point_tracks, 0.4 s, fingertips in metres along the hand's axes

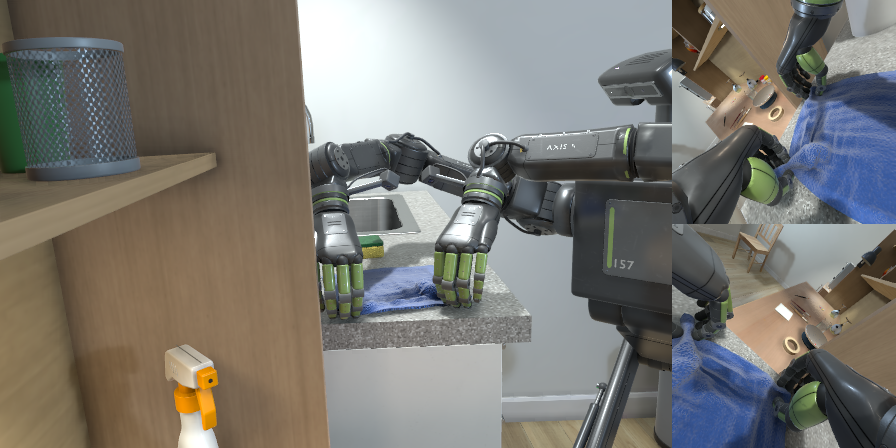R 20 120 764, 6 98 21, 11 20 -97, 17, tips 16 35 122, 21 65 124, 4 68 124, -12 67 122, -28 69 109. L 179 106 781, 3 98 19, 60 -17 78, 9, tips 16 -40 121, 21 -62 123, 4 -66 124, -12 -65 122, -28 -68 109. Camera 299, -6 -97 -22
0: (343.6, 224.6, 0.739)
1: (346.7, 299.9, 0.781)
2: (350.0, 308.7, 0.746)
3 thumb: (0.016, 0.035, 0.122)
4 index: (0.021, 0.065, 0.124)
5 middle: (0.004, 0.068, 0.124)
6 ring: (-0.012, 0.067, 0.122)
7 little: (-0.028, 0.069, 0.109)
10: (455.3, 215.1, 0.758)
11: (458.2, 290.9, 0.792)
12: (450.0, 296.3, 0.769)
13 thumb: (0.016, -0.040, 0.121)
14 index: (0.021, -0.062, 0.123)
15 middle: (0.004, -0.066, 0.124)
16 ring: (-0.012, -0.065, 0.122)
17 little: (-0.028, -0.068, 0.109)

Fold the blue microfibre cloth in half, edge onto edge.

0: (343.1, 226.4, 0.744)
1: (347.0, 303.0, 0.779)
2: (348.9, 308.0, 0.758)
3 thumb: (0.016, 0.044, 0.119)
4 index: (0.021, 0.059, 0.123)
5 middle: (0.004, 0.062, 0.124)
6 ring: (-0.012, 0.062, 0.122)
7 little: (-0.028, 0.063, 0.109)
10: (453.2, 216.4, 0.762)
11: (455.1, 292.7, 0.792)
12: (449.4, 296.3, 0.776)
13 thumb: (0.016, -0.044, 0.119)
14 index: (0.021, -0.057, 0.123)
15 middle: (0.004, -0.061, 0.124)
16 ring: (-0.012, -0.060, 0.122)
17 little: (-0.028, -0.063, 0.109)
